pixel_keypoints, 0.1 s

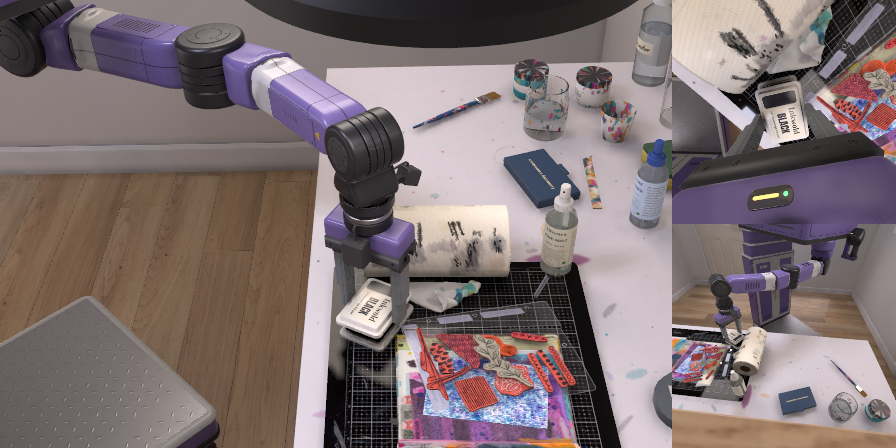R 51 108 1287, 7 78 62, 85 28 -44, 69. Camera 950, -5 -77 -63

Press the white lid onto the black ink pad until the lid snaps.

R534521509514607506564634510
